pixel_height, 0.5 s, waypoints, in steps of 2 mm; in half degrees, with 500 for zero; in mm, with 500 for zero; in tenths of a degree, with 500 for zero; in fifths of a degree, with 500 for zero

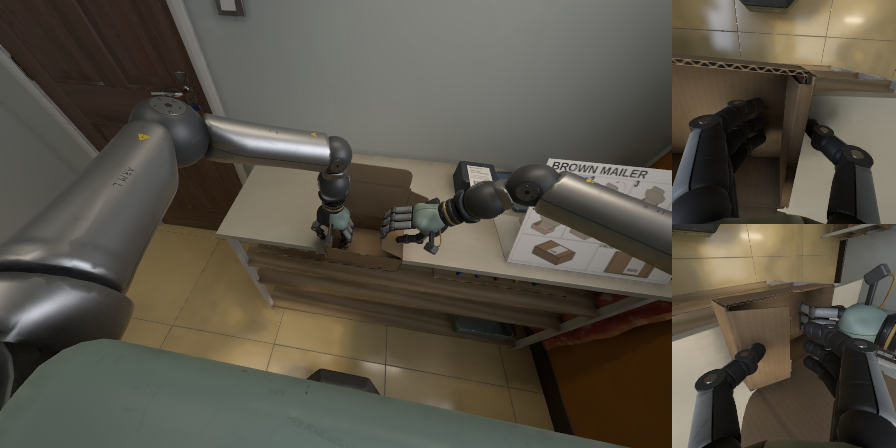R 155 532 380, -63 76 19, -75 -65 12, 44, tips 0 -31 145, 23 30 147, 0 30 147, -23 30 146. L -11 622 431, -2 100 1, -98 -2 19, 46, tips 0 32 145, 23 -31 146, 0 -31 146, -23 -29 146. Base. Head 10 52. Camera 1444, 0 79 61, 100 0 0

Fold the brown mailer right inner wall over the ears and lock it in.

R391235446499500507502t500498500i500500500m500500500r500500500 L332238406501500502505t500500500i500488502m500496501r500498501 B500500500 E499500
